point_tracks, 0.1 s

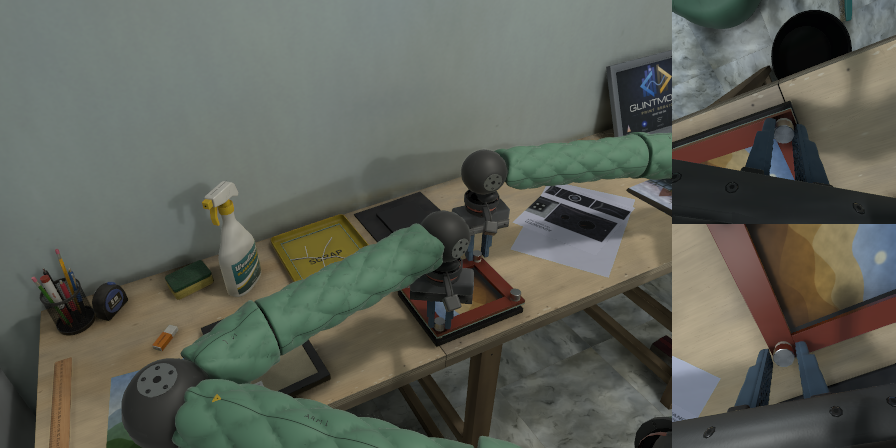R 311 63 1186, 9 80 60, -97 21 -13, 26. L 201 186 1037, 8 79 60, -98 -5 20, 20. Camera 844, -9 -80 -60
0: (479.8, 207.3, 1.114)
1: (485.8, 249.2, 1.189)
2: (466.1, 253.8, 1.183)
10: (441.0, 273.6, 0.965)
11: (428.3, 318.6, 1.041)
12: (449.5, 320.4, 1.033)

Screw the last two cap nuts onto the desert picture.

0: (479.5, 207.7, 1.116)
1: (488.0, 250.0, 1.188)
2: (463.6, 253.7, 1.186)
10: (440.8, 274.1, 0.966)
11: (424.6, 317.5, 1.046)
12: (453.3, 322.3, 1.030)
